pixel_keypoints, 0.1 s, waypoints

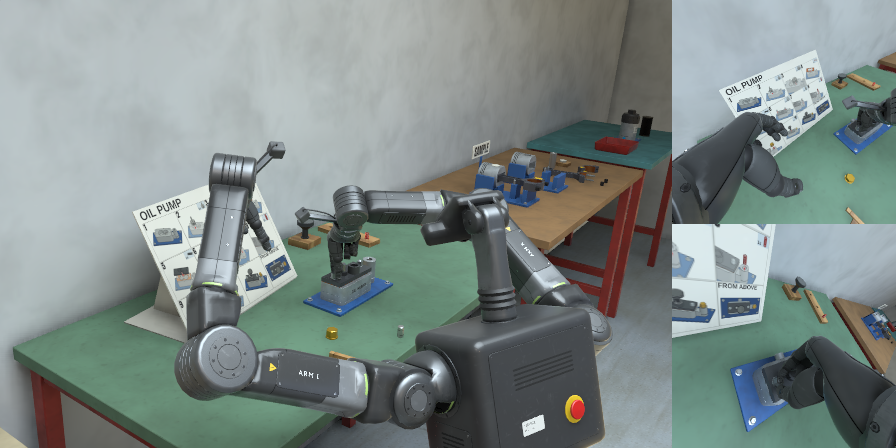R -2 113 1591, -4 95 32, -9 -33 94, 2, tips 8 34 124, 16 57 124, 7 44 64, -10 41 56, -22 42 51. L -159 26 1281, 34 72 60, 66 27 -70, 70, tips 15 -4 125, 24 -89 126, 6 -89 126, -10 -40 66, -22 -39 60. Base. Camera 714, 5 -94 -33

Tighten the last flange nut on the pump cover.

R500497499502571500494565499t502497500i499504500m500500500r500500500l500500500 L390448499431530498403508501t500501500i500500500m500500500r500500500l501499500 B500500499
